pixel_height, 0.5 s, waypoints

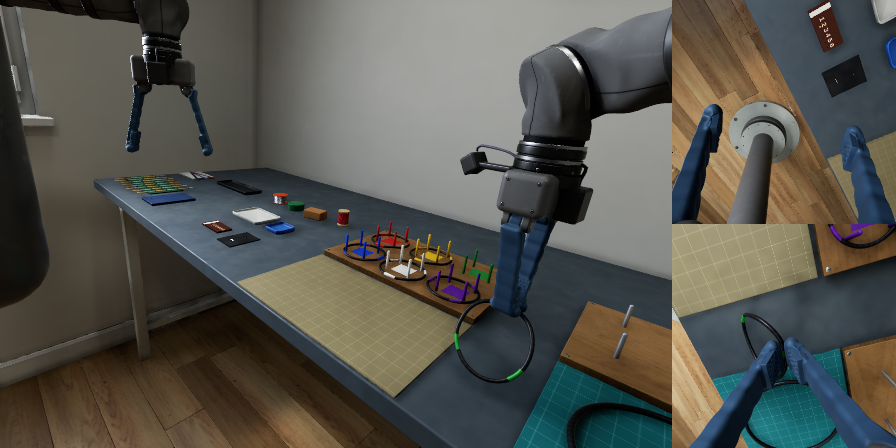R 230 204 366, 0 100 0, 77 0 64, 3. L -323 91 684, 0 100 0, 99 0 16, 124. Camera 301, 2 31 95, 100 -8 0

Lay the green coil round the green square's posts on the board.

R511247149500568499497 L170147210
